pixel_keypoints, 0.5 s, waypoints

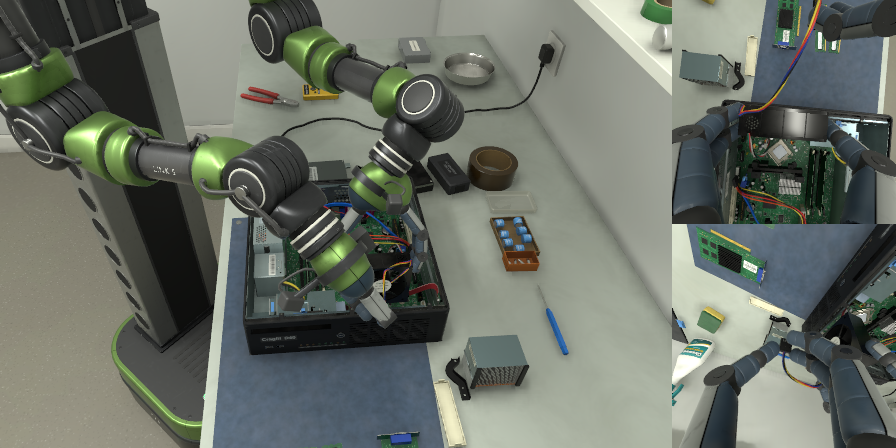R 52 115 679, 42 61 67, -51 -45 73, 8, tips 0 -13 145, 12 11 146, -12 13 146. L 68 57 782, 4 94 33, -100 6 -6, 81, tips 0 49 145, 12 -50 147, -12 -50 147. Camera 1578, 0 -71 -70

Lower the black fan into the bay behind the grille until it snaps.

R504561547545642545535626539t500502499i500500500m500497499 L544453537517565536572559535t500467495i500528497m500528497
